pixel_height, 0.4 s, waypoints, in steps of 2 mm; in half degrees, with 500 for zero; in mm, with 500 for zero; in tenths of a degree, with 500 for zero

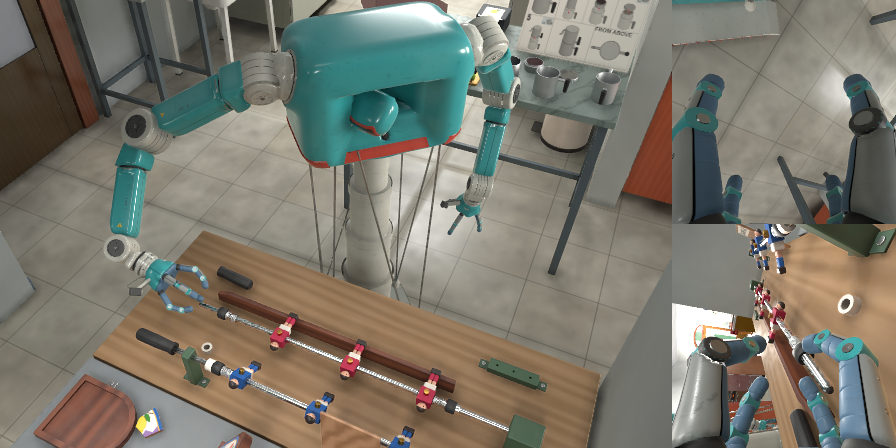R -342 1113 892, 85 29 -44, -1 85 53, 47, tips 0 -30 123, 31 0 122, 0 30 123, -30 0 123. L 405 1445 1490, -10 94 32, -80 -27 54, 126, tips 0 73 123, 73 0 123, 0 -73 123, -73 0 123. Base. Camera 2032, -1 70 71, 100 1 0

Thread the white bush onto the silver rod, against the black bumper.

R196310456457483554501t500500500i500500500m500500500r500500500 L460216294500499500500 B500500500
